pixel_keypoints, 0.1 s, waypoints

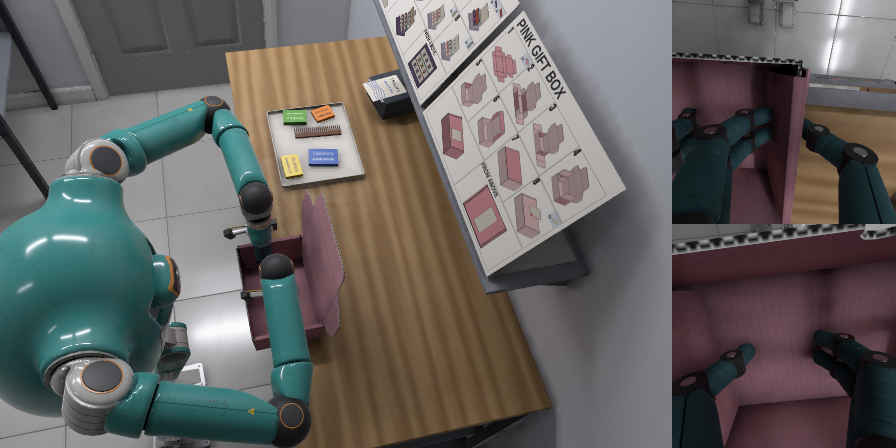R -138 212 1355, -6 49 87, -18 -86 48, 59, tips 0 -38 145, 12 37 146, -12 38 147. L -188 70 1407, -6 54 84, -24 -83 51, 21, tips 0 20 145, 12 -18 147, -12 -18 146. Base. Camera 2120, 7 -51 -86

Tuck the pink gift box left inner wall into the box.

R443605508445651511441610507t500504502i500500500m500500500 L424502502425533499427547504t500497499i500502500m500502500 B500500500
